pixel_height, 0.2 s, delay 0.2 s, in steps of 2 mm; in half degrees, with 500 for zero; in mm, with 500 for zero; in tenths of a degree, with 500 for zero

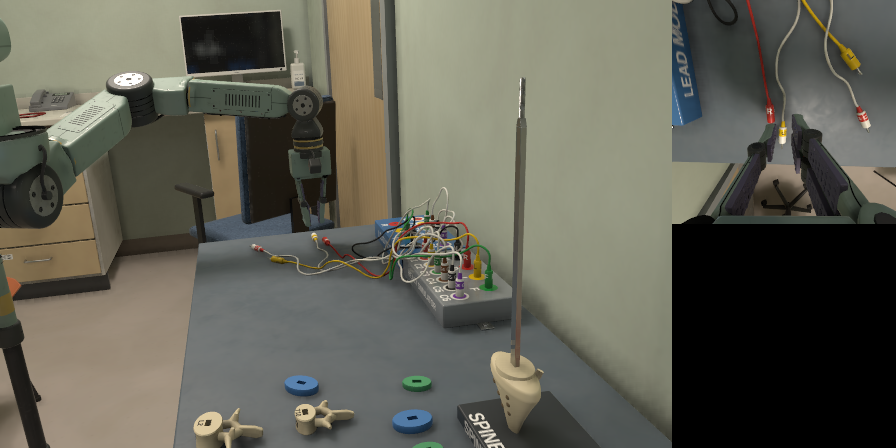R -74 395 1329, 0 100 0, -98 0 -19, 19. Base. Camera 1221, -2 30 95, 100 6 0

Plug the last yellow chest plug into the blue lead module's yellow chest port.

R313220407508503501500 B500500500
